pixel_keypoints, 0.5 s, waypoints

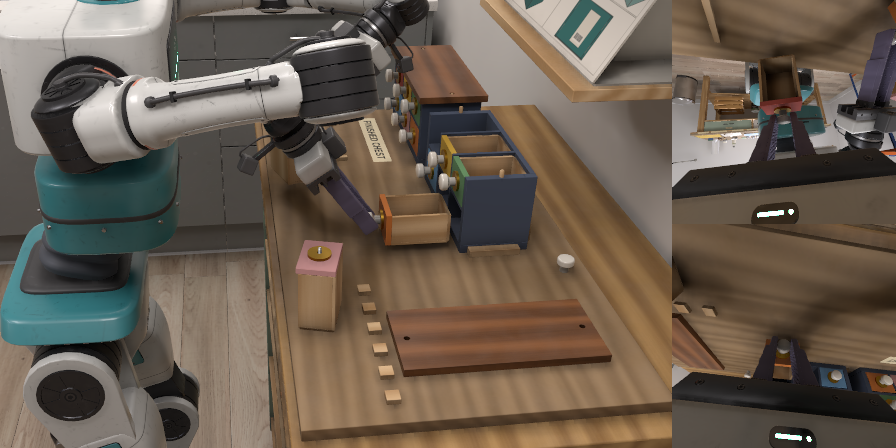R 47 -7 1312, 56 66 50, -12 -53 84, 23. L -70 -193 1397, -73 68 -4, 48 46 -75, 24. Base. Camera 724, 2 -86 -51

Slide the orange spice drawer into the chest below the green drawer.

R488411501533496508531486493 L509251500460327506454321493 B500500500
